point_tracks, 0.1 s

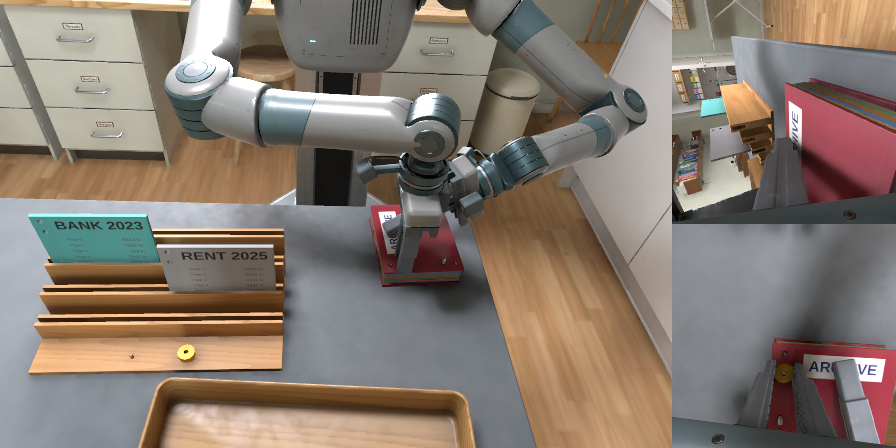R 114 57 833, -4 71 71, -1 -71 71, 22. L 98 7 885, -89 46 2, 31 57 76, 0. Base. Camera 1479, 5 -71 -71
0: (414.3, 204.8, 0.748)
1: (404.3, 267.0, 0.818)
2: (401.7, 247.9, 0.848)
10: (450.7, 196.2, 0.882)
11: (391.5, 230.2, 0.893)
12: (389.0, 223.9, 0.877)
base: (0.000, 0.000, 0.000)

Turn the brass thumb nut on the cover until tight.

0: (414.3, 204.9, 0.748)
1: (412.1, 268.3, 0.817)
2: (394.1, 246.7, 0.849)
10: (449.0, 200.5, 0.889)
11: (390.9, 235.0, 0.903)
12: (388.0, 229.2, 0.888)
